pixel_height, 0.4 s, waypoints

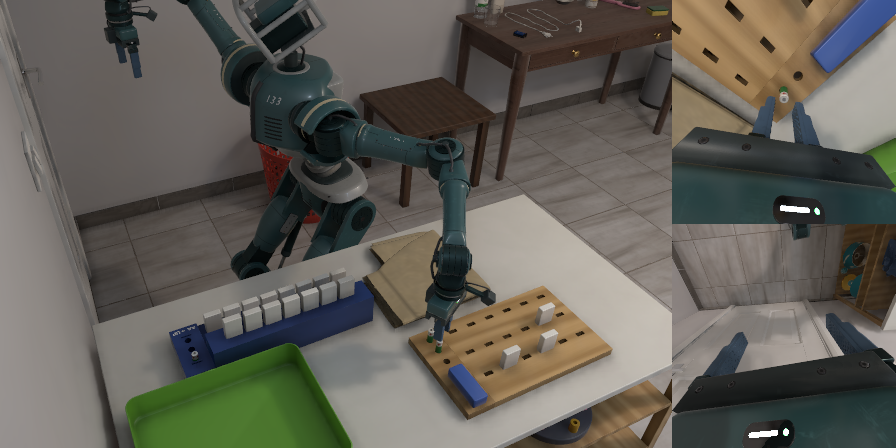R -575 724 1665, 0 100 0, 56 0 -83, 110. L 243 1052 975, -1 100 0, -55 -1 -83, 26. Base. Camera 1141, 0 61 79, 100 0 0

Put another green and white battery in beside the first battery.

R129065417 L441331084500500500500 B500500500
